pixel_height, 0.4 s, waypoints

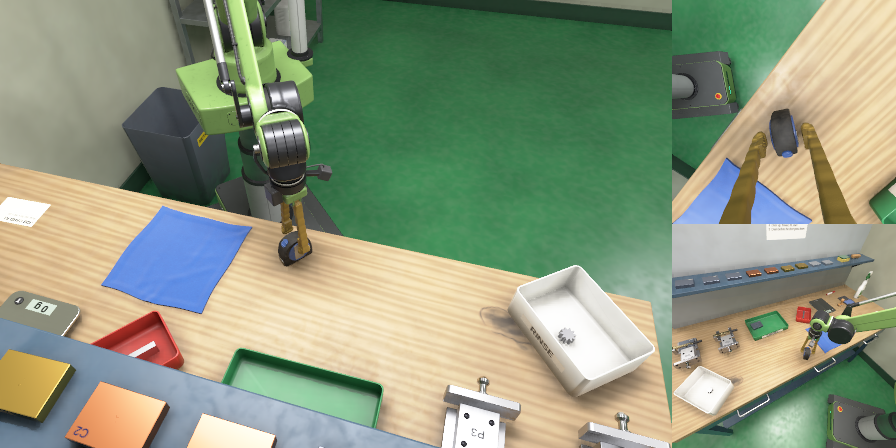R -104 772 644, -1 100 0, 57 1 -82, 53. Camera 837, -2 75 66, 100 2 0

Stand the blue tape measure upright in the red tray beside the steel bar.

R294237061500500500465
